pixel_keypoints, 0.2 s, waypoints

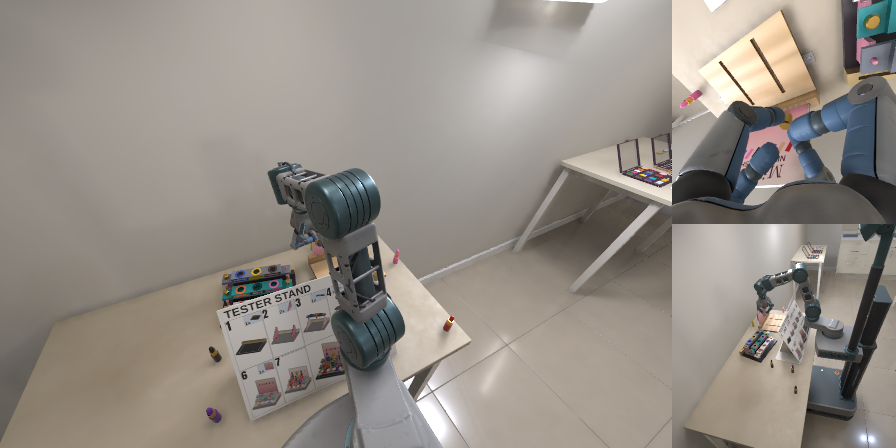R -64 55 828, 19 65 74, -66 -47 59, 12, tips 0 -12 158, 21 0 124, 0 19 160, -21 0 125. Base. Camera 759, 0 -78 -63

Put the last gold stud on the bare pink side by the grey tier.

R453497492467536496464530488t500503499i500500500m500495498r500500500
